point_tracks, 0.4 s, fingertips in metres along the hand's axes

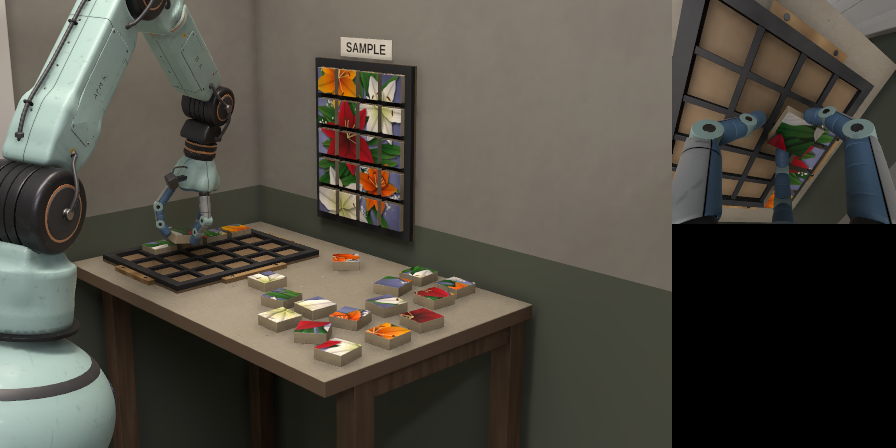R -284 16 1815, -20 94 26, -61 -33 72, 51, tips 0 -32 146, 31 16 146, -31 15 147. Base. Camera 542, -1 -97 -26
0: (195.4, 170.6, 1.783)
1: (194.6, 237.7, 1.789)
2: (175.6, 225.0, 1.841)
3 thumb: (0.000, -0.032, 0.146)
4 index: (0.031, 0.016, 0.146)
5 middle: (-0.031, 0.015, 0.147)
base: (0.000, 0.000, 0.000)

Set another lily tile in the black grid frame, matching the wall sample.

0: (191.7, 174.8, 1.787)
1: (188.4, 240.4, 1.799)
2: (172.4, 229.9, 1.838)
3 thumb: (0.000, -0.031, 0.146)
4 index: (0.024, 0.015, 0.145)
5 middle: (-0.025, 0.014, 0.145)
